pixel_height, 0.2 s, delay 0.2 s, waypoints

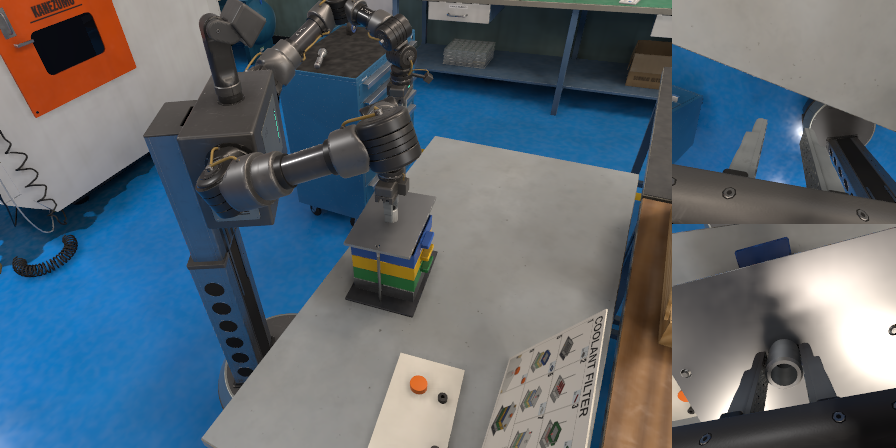R 73 802 988, 0 100 0, 40 0 92, 32. L 149 764 1450, 0 100 0, -37 0 -93, 35. Base. Camera 1041, -6 64 77, 100 9 0

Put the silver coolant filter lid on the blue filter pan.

R390219216500501501469 L400115277500501500500
